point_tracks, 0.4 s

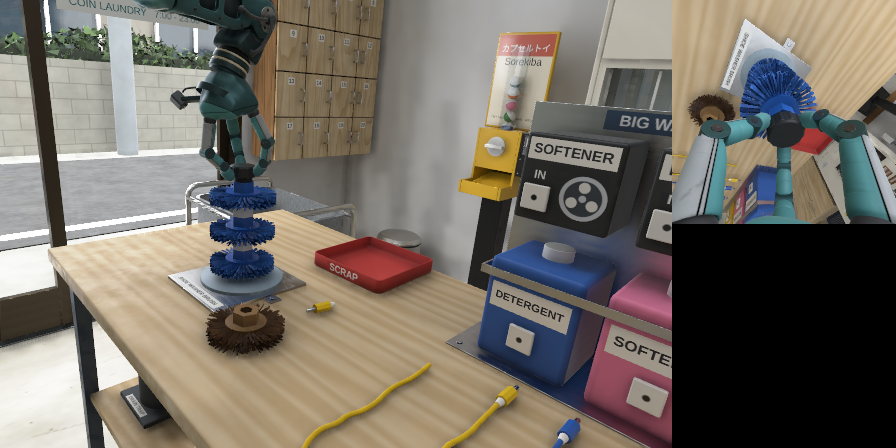R -162 -97 778, 10 89 44, 70 -38 60, 38, tips 0 -26 152, 25 14 152, -24 14 152. Base. Camera 366, 7 -95 -30
0: (226.5, 96.0, 0.725)
1: (226.8, 172.0, 0.760)
2: (254.8, 161.7, 0.795)
3: (0.000, -0.026, 0.152)
4: (0.025, 0.014, 0.152)
5: (-0.024, 0.014, 0.152)
base: (0.000, 0.000, 0.000)

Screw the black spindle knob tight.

0: (226.1, 94.8, 0.749)
1: (230.5, 167.8, 0.785)
2: (254.5, 164.0, 0.779)
3: (0.000, -0.001, 0.139)
4: (-0.008, -0.004, 0.132)
5: (0.007, -0.004, 0.132)
